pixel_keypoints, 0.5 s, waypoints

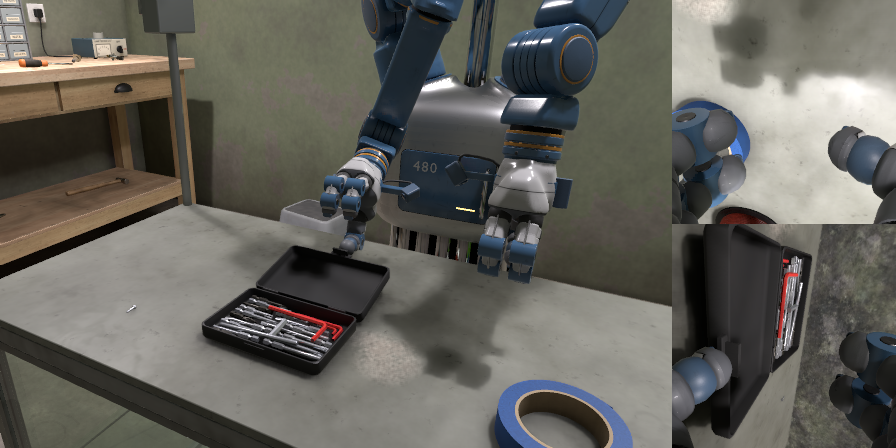R 12 4 718, -31 72 -62, -13 -68 -72, 58, tips 0 -41 111, 15 39 112, -15 39 112. L 197 43 562, -11 98 19, 45 -12 89, 47, tips 0 36 108, 16 -34 109, -16 -34 109. Camera 1063, 2 -93 -37

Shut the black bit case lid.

R519365416497476408489416405t500500500i500500500m500501500 L691397500t500500500i500500500m500500500
